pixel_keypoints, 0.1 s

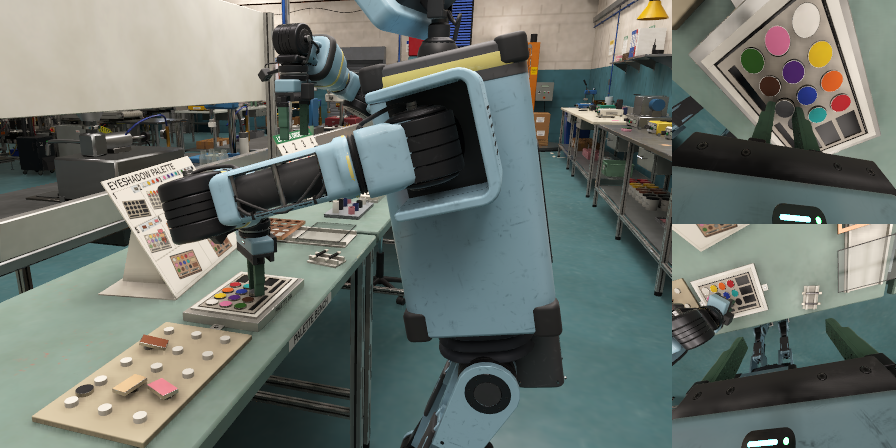R -98 -217 1229, 0 96 27, 31 -25 92, 110. L -172 137 1120, 1 96 26, -46 -23 86, 25. Base. Camera 467, 0 -97 -26

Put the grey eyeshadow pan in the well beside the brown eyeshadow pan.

R457284500 L418516501418590499424599504 B500500500
